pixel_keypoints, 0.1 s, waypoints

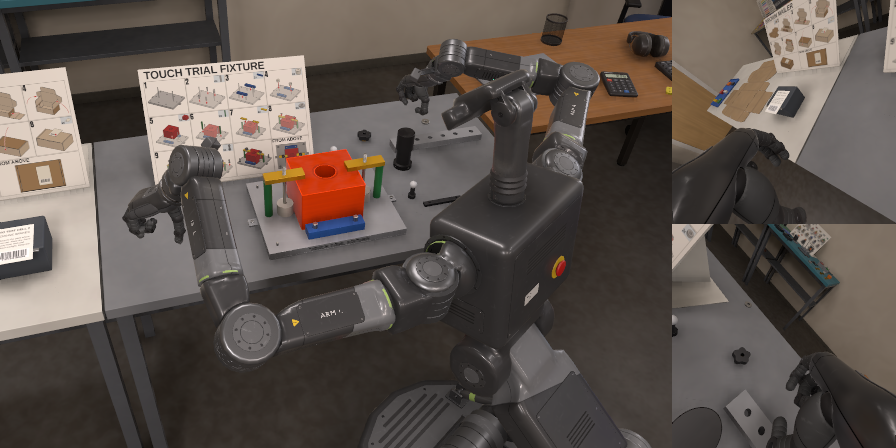R 206 -313 1801, -4 75 66, -59 -55 60, 21, tips 16 21 106, 17 71 107, 6 44 73, -10 40 66, -21 39 59. L -340 17 1268, -3 75 67, 96 21 -18, 61, tips 15 -9 125, 24 -85 125, 6 -84 126, -10 -41 66, -22 -40 59. Base. Camera 1084, 4 -74 -67

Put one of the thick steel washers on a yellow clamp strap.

R592261554593322552580312552t501500500i500501500m499500501r500500501l500499500 L315440500341518500306506500t500501500m500501500r500500500l500500500 B500500501
